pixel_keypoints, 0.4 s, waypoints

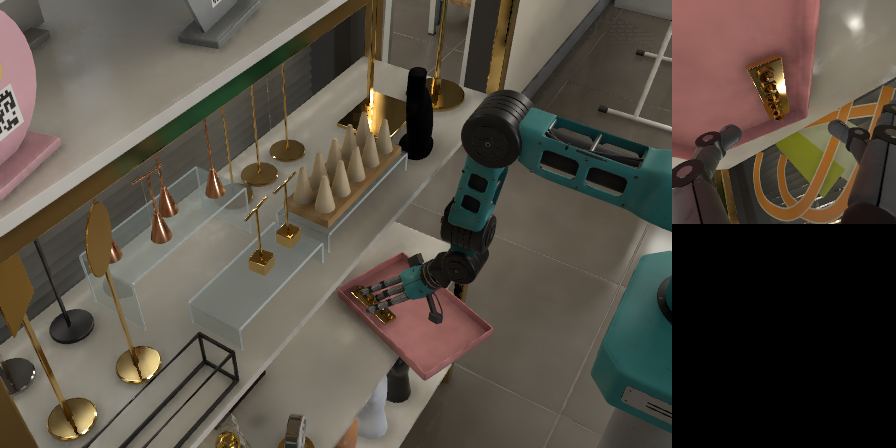R 123 153 1498, -54 38 75, -78 11 -62, 69, tips 0 -42 119, 19 80 114, 0 42 121, -19 83 112. Camera 1196, 0 -74 -67

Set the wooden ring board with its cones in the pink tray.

R622564422606596433561597421t500482503i500504497m500518502r500503497
